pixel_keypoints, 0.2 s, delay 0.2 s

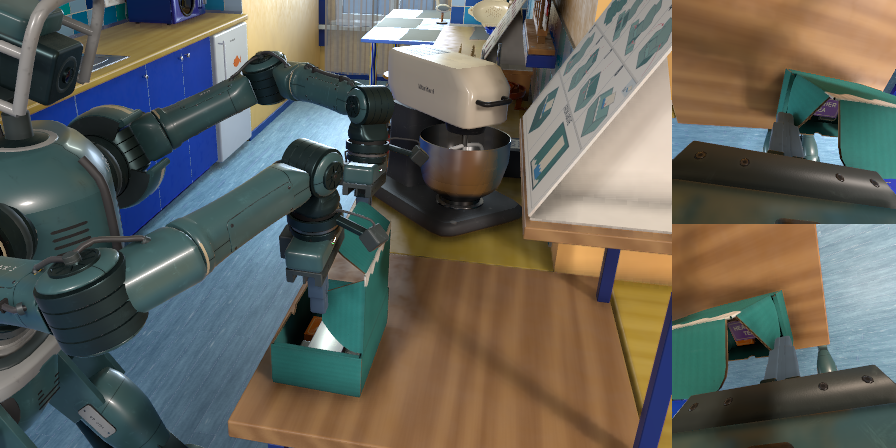R -23 107 937, 3 84 55, -27 53 -80, 0. L 43 12 1145, -5 95 30, -28 28 -92, 0. Base. Camera 658, 1 -91 -42

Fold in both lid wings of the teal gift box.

R479503506485604508480620504 L528406496522513496525508496 B500500500
